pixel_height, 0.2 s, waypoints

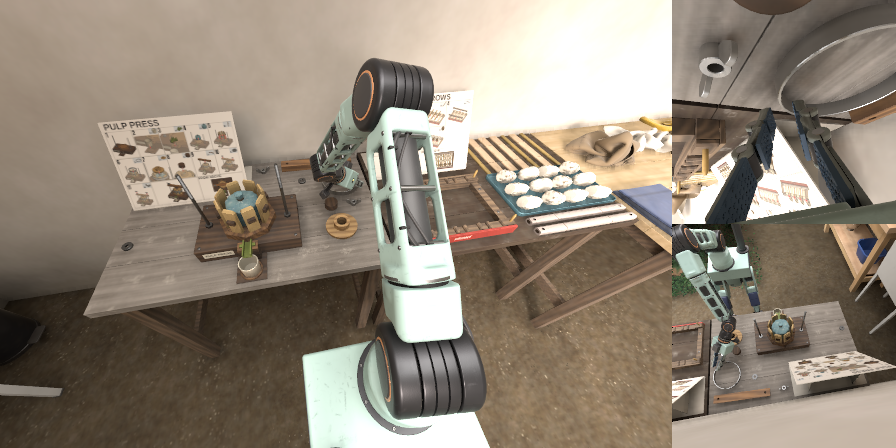R 77 626 715, 41 71 58, -83 1 56, 24. Base. Camera 669, 0 78 63, 100 0 0

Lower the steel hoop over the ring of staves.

R355184030500500500500 B500500500
